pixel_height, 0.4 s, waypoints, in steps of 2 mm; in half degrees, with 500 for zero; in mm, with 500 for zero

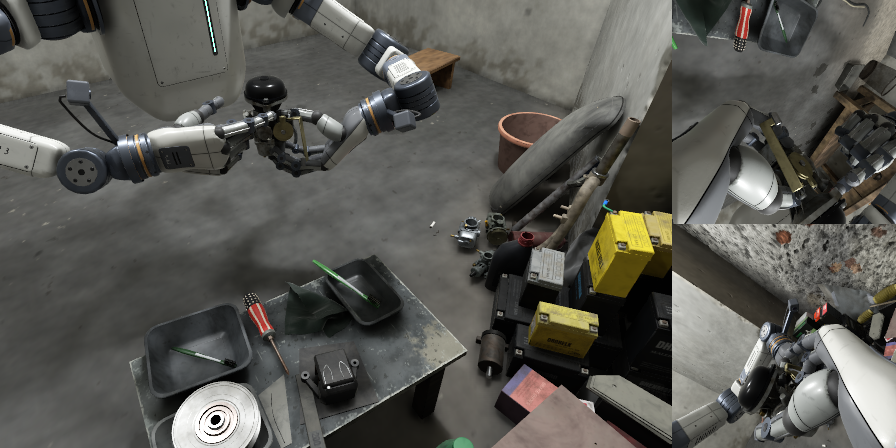R -143 277 593, 52 -6 85, 85 0 -52, 58, tips 15 -3 125, 15 96 126, 6 44 75, -10 40 66, -21 39 59. L -93 334 617, -97 -22 6, 23 -95 19, 49, tips 12 -13 124, 23 -68 125, 5 -86 126, -17 -84 121, -26 -71 109. Camera 916, -1 64 77, 100 2 0

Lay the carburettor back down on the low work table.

R253102321498491501487t500507500i500492500m500500499r500500500l500500500 L280135292500500500485t503471494i498515496m500518497r506507499l495502500
